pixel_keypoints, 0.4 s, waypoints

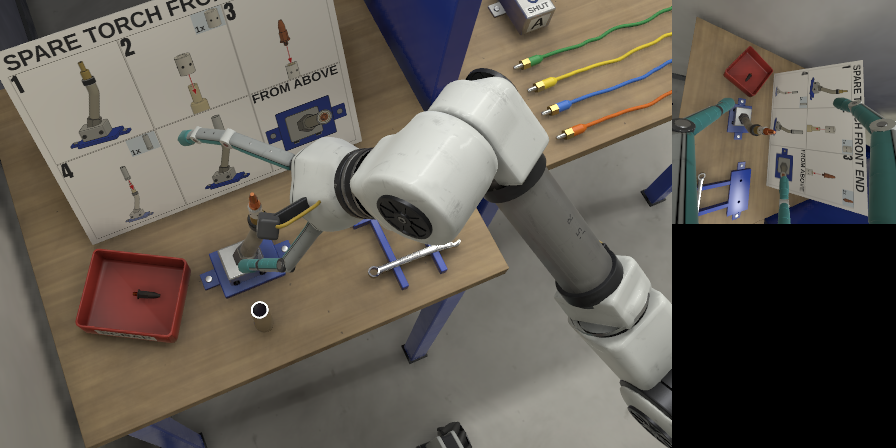R -93 -41 789, -56 -3 83, 5 -100 -1, 160, tips 0 -86 200, 75 43 200, -75 43 200. Camera 980, 1 -37 -93

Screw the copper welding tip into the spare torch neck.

R449408488436535504391344502t500518500i484491500m514492500
